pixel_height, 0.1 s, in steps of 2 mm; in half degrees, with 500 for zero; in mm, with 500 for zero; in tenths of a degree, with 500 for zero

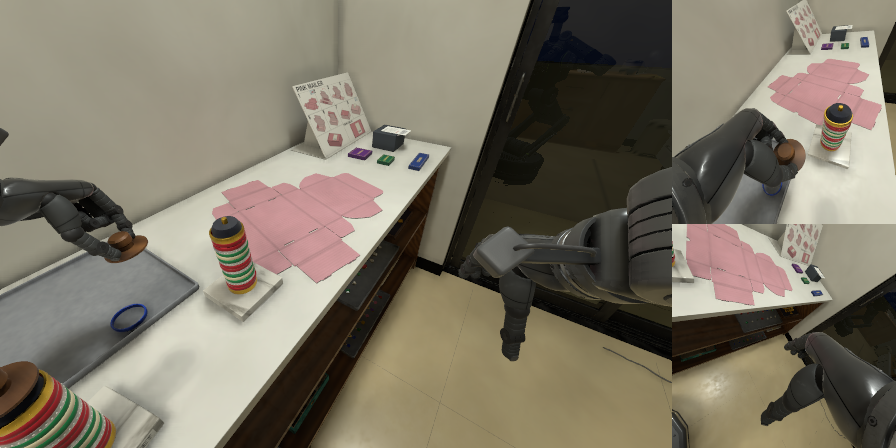R 193 290 217, 0 100 0, 0 0 100, 96, tips 15 -12 123, 21 106 124, 4 106 125, -13 107 122, -28 104 102. L -324 265 315, 42 91 6, 15 0 -99, 20, tips 14 -20 125, 15 -63 125, 7 -45 62, -10 -43 56, -22 -42 51. Base. Camera 1268, 0 60 80, 100 0 0

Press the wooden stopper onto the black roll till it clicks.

R486303489500500500500 L161219508500517500484t502489498i501508498m500501500r500500500l501501501 B500500500
